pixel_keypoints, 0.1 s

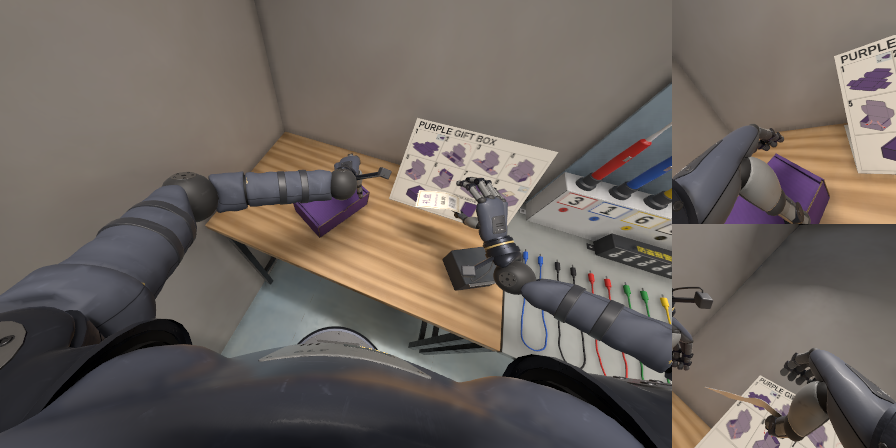R 324 -70 590, -24 -52 82, -3 -84 -54, 60, tips 15 9 124, 21 84 125, 4 84 125, -12 85 122, -28 87 109. L 74 -149 734, 28 24 93, 9 96 -27, 96, tips 15 12 123, 21 -105 124, 4 -106 125, -12 -107 122, -28 -105 102. Base. Head 5 59. Camera 722, 0 -52 -86

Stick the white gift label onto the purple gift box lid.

R659493500617480504625436496t500500501i500500500m500500500r500500500l500500500 L513403500523453502519410498t500500500i500500500m500500500r500500500l500500501 B500500500
